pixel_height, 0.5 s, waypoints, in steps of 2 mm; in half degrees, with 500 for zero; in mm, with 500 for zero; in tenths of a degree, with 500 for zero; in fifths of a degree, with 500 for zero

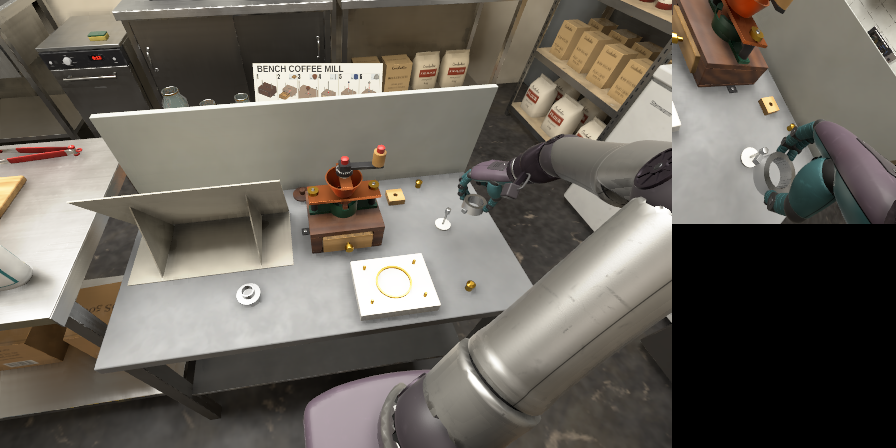R 348 573 556, 9 99 6, -64 1 77, 45, tips 16 16 124, 24 77 126, 6 77 126, -10 43 56, -22 42 51. Base. Head -9 50. Camera 1483, 0 77 64, 100 0 0

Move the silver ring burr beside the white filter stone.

R476212404500483499485t502532492i498483497m500484496r500500500l500500500 B500500500
